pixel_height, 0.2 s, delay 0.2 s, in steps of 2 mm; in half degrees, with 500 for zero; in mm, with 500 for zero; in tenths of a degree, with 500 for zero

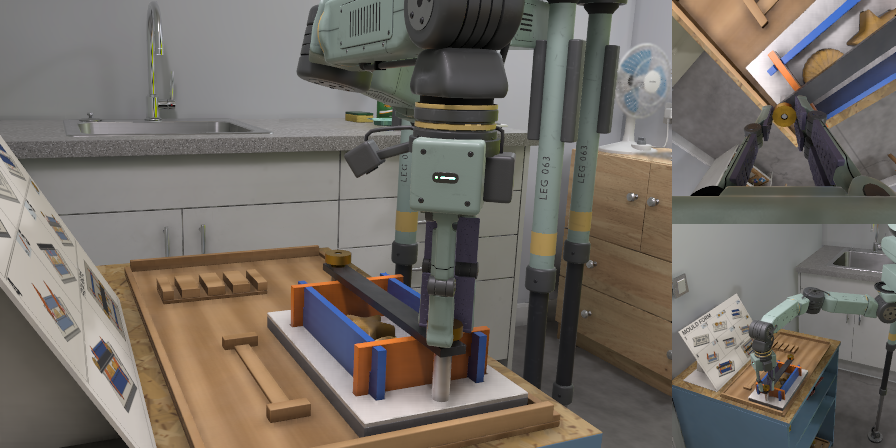R 93 198 540, 0 100 0, 28 0 96, 27. Base. Camera 1095, 0 22 98, 100 -2 0

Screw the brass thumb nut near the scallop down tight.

R444315449500510500491 B500500500
